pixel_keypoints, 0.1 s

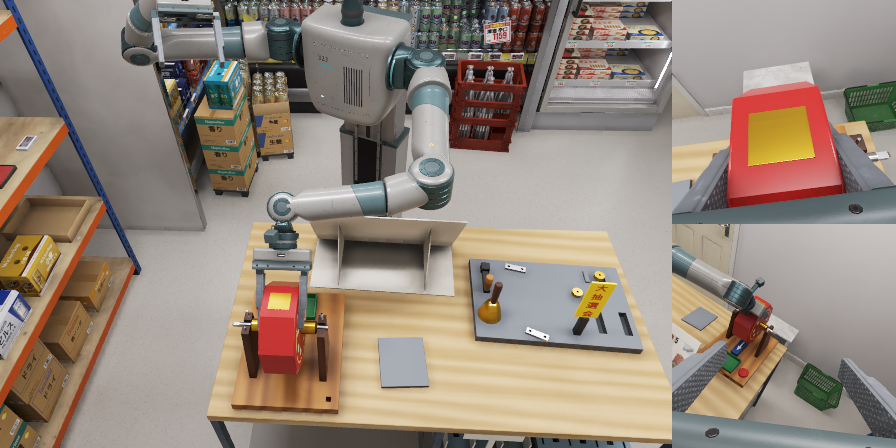R -345 -393 1234, 19 96 -22, -93 11 -35, 128. L -124 221 1159, -3 100 -1, -100 -3 6, 80. Base. Camera 1216, -3 -69 -72

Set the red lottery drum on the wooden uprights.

R350191500387255500324255500 L446565501420642501469645500 B500500500
